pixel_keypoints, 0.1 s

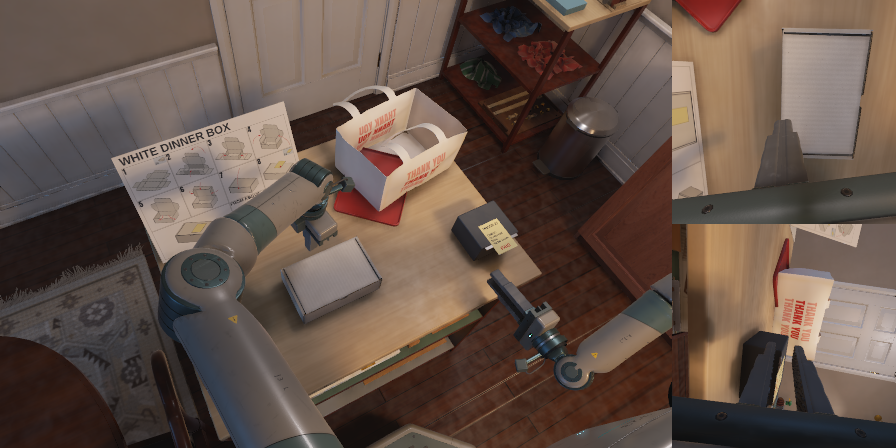R 386 134 1125, -46 -70 55, -2 -61 -79, 22. L -58 47 1090, -4 49 87, 60 71 -37, 0. Base. Camera 1106, 4 -51 -86

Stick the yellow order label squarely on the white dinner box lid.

R711625534676570523681559522 L473494490475539489471529490 B500500500
